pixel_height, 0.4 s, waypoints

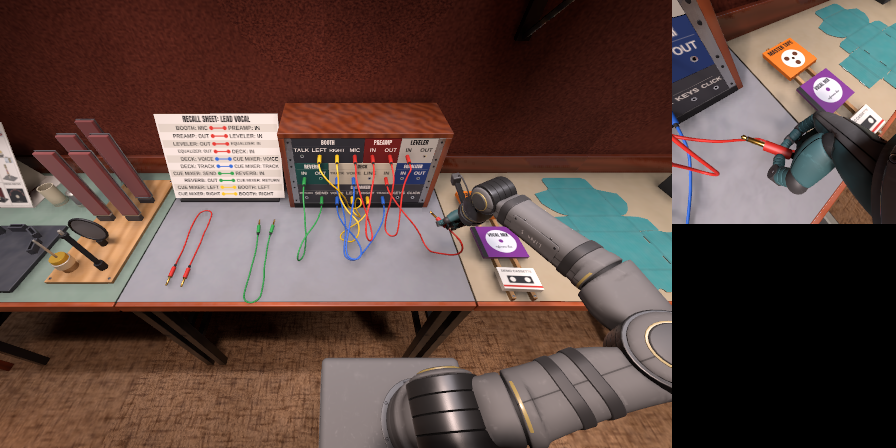R 291 558 480, -58 79 22, 80 50 32, 2, tips 15 28 90, 16 46 91, 6 38 52. Base. Head 0 49. Camera 711, 0 75 66, 100 0 0

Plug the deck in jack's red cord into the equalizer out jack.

R432192181490540512498t501510496i501491494m500500500 B500500500
